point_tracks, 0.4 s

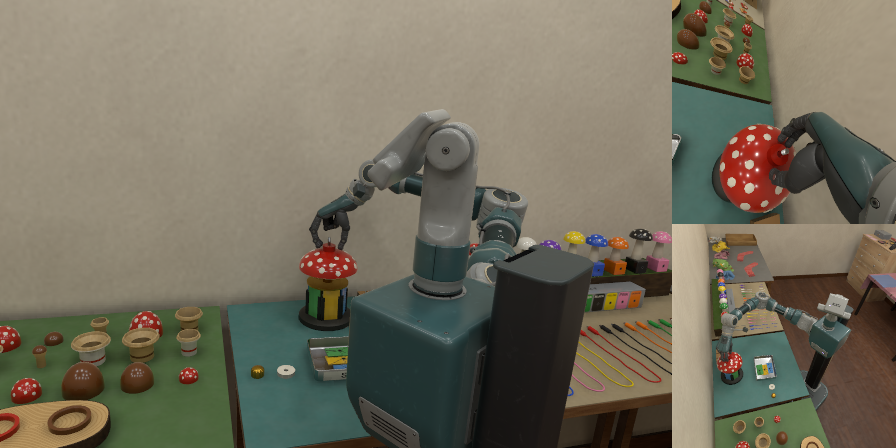R -16 51 1350, -6 96 27, -96 -12 23, 42, tips 15 18 124, 24 76 125, 6 75 125, -10 40 58, -22 42 53. Base. Camera 653, 5 -96 -29
0: (331.4, 198.1, 1.317)
1: (340.4, 244.1, 1.343)
2: (317.6, 241.0, 1.357)
3: (0.015, 0.018, 0.124)
4: (0.024, 0.076, 0.125)
5: (0.006, 0.075, 0.125)
6: (-0.010, 0.040, 0.058)
7: (-0.022, 0.042, 0.053)
base: (0.000, 0.000, 0.000)

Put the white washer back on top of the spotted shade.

0: (331.8, 183.8, 1.306)
1: (341.6, 230.6, 1.331)
2: (317.2, 227.4, 1.346)
3: (0.015, 0.016, 0.124)
4: (0.024, 0.078, 0.125)
5: (0.006, 0.077, 0.125)
6: (-0.010, 0.040, 0.064)
7: (-0.021, 0.040, 0.058)
